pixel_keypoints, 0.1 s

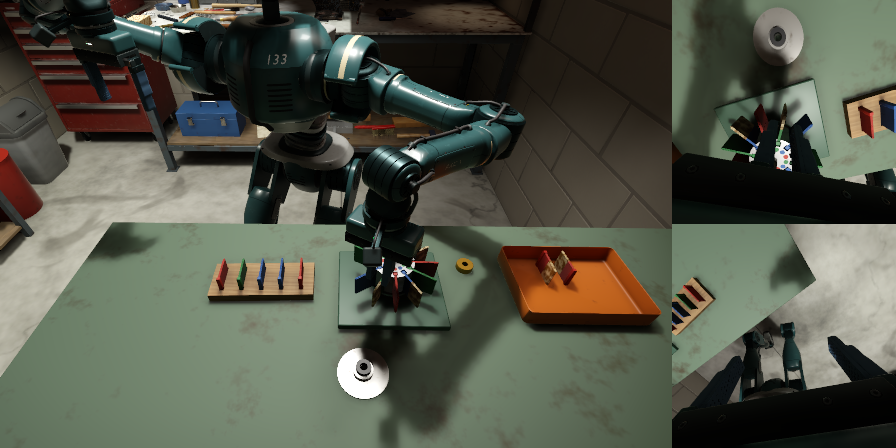R -417 -248 702, 0 74 67, -91 -27 30, 110. L 73 87 610, 0 74 68, -86 -35 38, 18. Base. Camera 598, 0 -74 -67

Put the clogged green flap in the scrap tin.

R263212500 L549500505533569505552582505 B500500500
